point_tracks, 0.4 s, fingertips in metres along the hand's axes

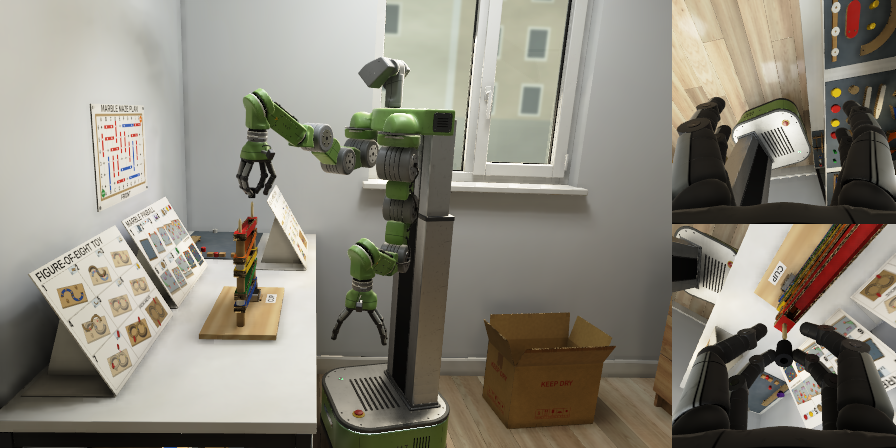R -245 -103 1494, -9 96 27, -76 12 -64, 36, tips 18 -26 147, 18 26 147, -18 16 148, -18 -17 149. L 71 333 1469, -4 97 22, -99 -7 15, 126, tips 18 74 147, 18 -74 147, -18 -74 147, -18 74 147. Base. Camera 1350, 4 -97 -22
0: (255.7, 149.5, 1.461)
1: (261.9, 188.4, 1.512)
2: (246.1, 189.8, 1.476)
3 thumb: (0.018, -0.026, 0.147)
4 index: (0.018, 0.026, 0.147)
5 middle: (-0.018, 0.016, 0.148)
6 ring: (-0.018, -0.017, 0.149)
10: (360.6, 296.8, 1.442)
11: (334.5, 332.1, 1.480)
12: (383.2, 337.3, 1.457)
13 thumb: (0.018, 0.074, 0.147)
14 index: (0.018, -0.074, 0.147)
15 middle: (-0.018, -0.074, 0.147)
16 ring: (-0.018, 0.074, 0.147)
base: (0.000, 0.000, 0.000)

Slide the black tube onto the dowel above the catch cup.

0: (256.0, 149.4, 1.461)
1: (262.2, 188.3, 1.512)
2: (246.3, 189.7, 1.475)
5 middle: (-0.018, 0.006, 0.145)
6 ring: (-0.018, -0.006, 0.145)
10: (360.5, 296.8, 1.442)
11: (334.4, 332.2, 1.480)
12: (383.1, 337.3, 1.458)
